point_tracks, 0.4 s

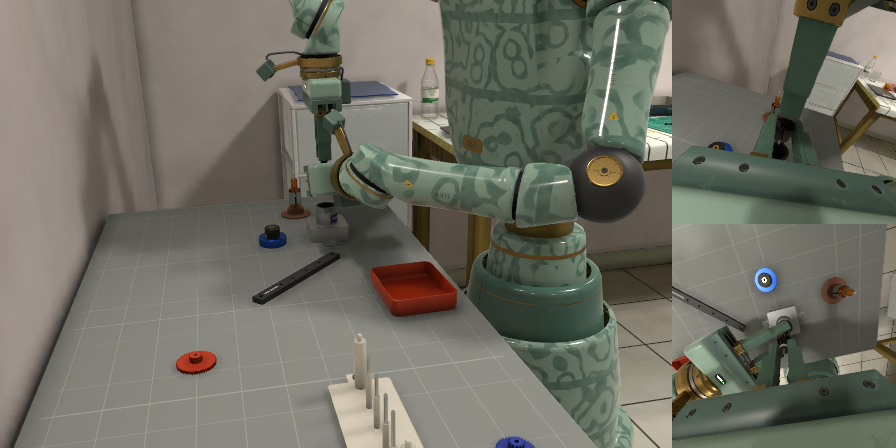R -20 -117 1073, 4 94 34, -17 -33 93, 12. L -20 -77 1090, -34 -6 94, 93 -15 33, 22. Base. Camera 399, -3 -94 -34
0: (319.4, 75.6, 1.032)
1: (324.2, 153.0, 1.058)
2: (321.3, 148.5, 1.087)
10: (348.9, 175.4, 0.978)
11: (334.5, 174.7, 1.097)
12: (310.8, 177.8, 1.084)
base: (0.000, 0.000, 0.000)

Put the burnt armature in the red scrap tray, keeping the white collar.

0: (318.8, 68.9, 1.028)
1: (323.1, 145.8, 1.060)
2: (321.2, 143.1, 1.079)
10: (348.7, 175.3, 0.978)
11: (328.2, 175.3, 1.094)
12: (316.8, 176.8, 1.087)
